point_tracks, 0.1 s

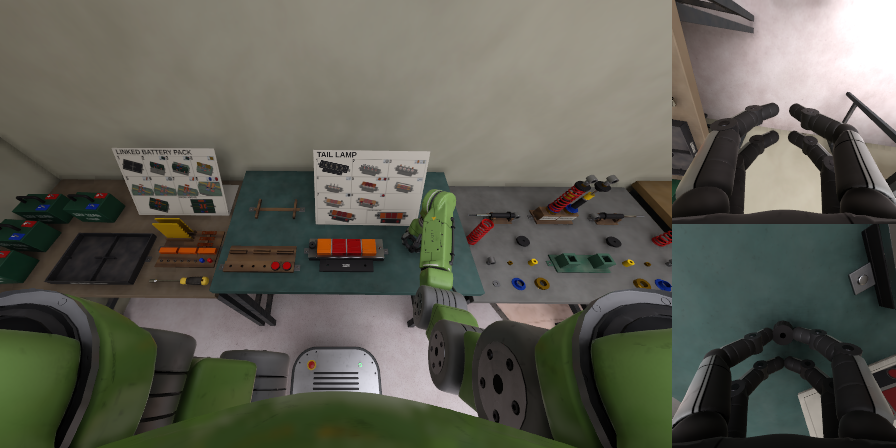R 302 78 893, 0 54 84, -86 -42 27, 19, tips 18 -18 146, 18 17 146, -18 7 142, -18 -8 142. L -587 388 575, -15 54 83, 14 84 -52, 10, tips 18 13 146, 18 -13 146, -18 -13 146, -18 13 146. Base. Head 0 57. Camera 818, 0 -54 -84
0: (423.4, 226.8, 0.792)
1: (418.2, 245.5, 0.888)
2: (408.4, 241.0, 0.898)
3: (0.018, -0.018, 0.146)
4: (0.018, 0.017, 0.146)
5: (-0.018, 0.007, 0.142)
6: (-0.018, -0.008, 0.142)
10: (58.1, 380.5, 0.476)
11: (96.4, 386.5, 0.567)
12: (101.1, 371.8, 0.583)
13: (0.018, 0.013, 0.146)
14: (0.018, -0.013, 0.146)
15: (-0.018, -0.013, 0.146)
16: (-0.018, 0.013, 0.146)
base: (0.000, 0.000, 0.000)
head: (-0.001, 0.993)

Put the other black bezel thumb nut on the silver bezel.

0: (423.4, 226.8, 0.792)
1: (416.3, 244.7, 0.890)
2: (410.2, 241.8, 0.896)
3: (0.018, -0.009, 0.143)
4: (0.018, 0.003, 0.142)
5: (-0.018, 0.005, 0.142)
6: (-0.018, -0.006, 0.142)
10: (58.0, 380.5, 0.476)
11: (96.4, 386.4, 0.567)
12: (101.1, 371.9, 0.583)
14: (0.018, -0.014, 0.146)
head: (0.000, 0.991)
